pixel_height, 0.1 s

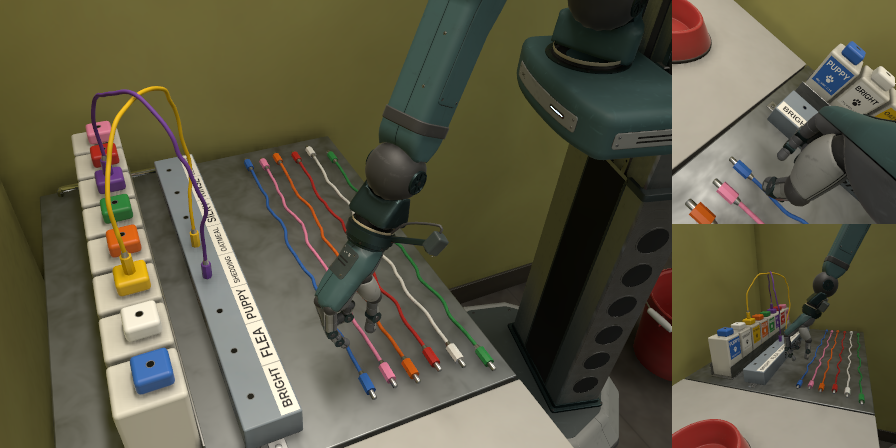R 35 634 533, 22 97 -4, -86 18 -49, 15, tips 15 26 124, 15 67 125, 6 44 74. Base. Camera 726, 1 64 77, 100 -1 0

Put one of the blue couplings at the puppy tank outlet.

R362352068500512490500t500499500i500500500m500500500 B500500500
